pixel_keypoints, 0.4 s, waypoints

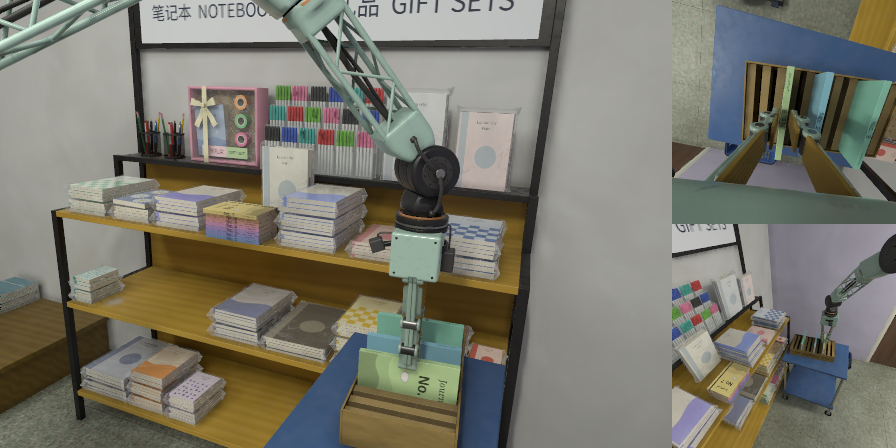R 135 236 863, -4 97 26, 29 -23 93, 21. Base. Camera 590, 4 -97 -26

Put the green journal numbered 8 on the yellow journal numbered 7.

R577598500571693511573685489 B500500500
